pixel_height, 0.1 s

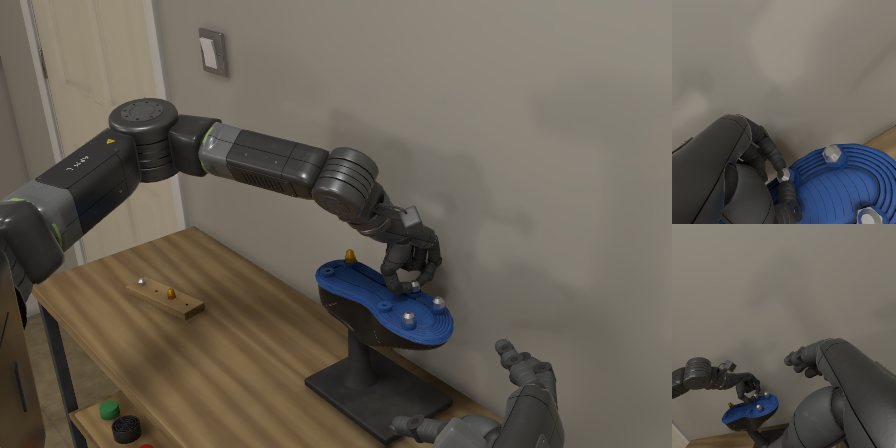R 82 429 561, -44 22 87, 84 -25 48, 96, tips 15 -12 123, 21 106 124, 4 106 125, -13 107 122, -28 104 102. L 79 580 993, -1 100 0, -76 -1 -64, 4, tips 18 -33 106, 18 -59 108, 7 -45 63, -10 -42 56, -22 -41 51. Base. Camera 785, -2 43 90, 100 6 0

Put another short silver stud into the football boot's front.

R457389356 L413289205500551500496t500494498i501507497m500500500r500500500l500500500 B500500500
